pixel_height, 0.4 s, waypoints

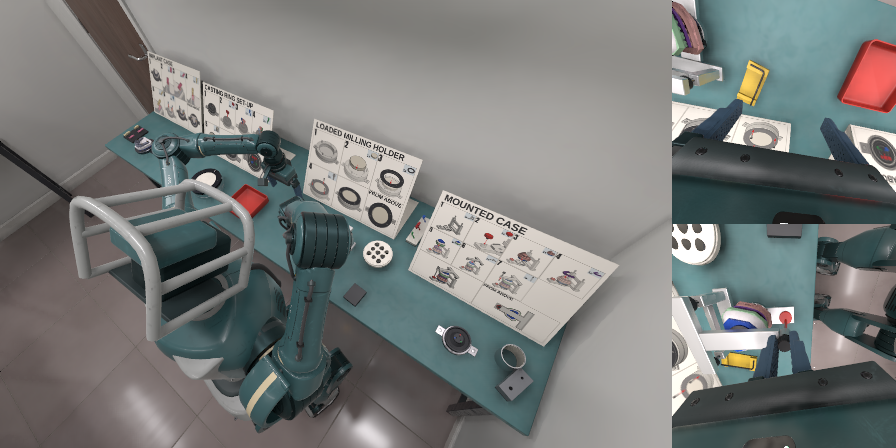R -167 806 441, 2 100 1, -45 2 -89, 17. L -260 789 671, 0 100 0, -81 0 58, 110. Base. Camera 947, -9 83 55, 99 11 0

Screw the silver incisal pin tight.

R310248141501498501493 L285189158
